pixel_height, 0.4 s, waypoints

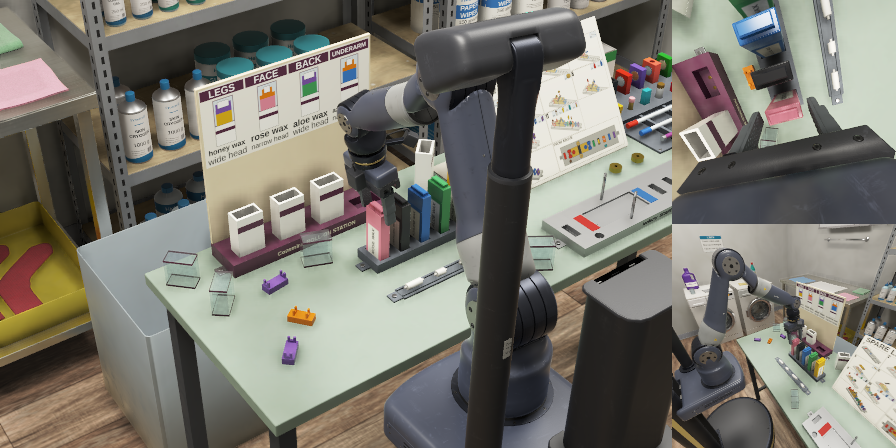R 60 1119 1583, 14 99 10, 57 0 -82, 65. Base. Camera 1245, -1 59 81, 100 2 0

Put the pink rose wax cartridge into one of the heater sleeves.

R377212117501499500487 B500500500
